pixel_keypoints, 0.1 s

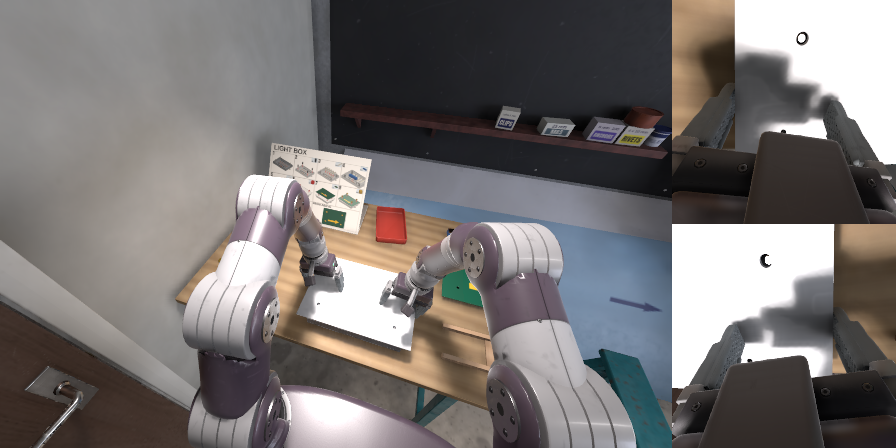R 186 238 773, -17 67 72, 93 34 -10, 94. L -34 185 825, 16 75 65, 94 9 -34, 94. Base. Camera 790, 0 -72 -70

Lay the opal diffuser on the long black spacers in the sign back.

R576590505543610503577630507 L481552502507594500474586502 B500500500
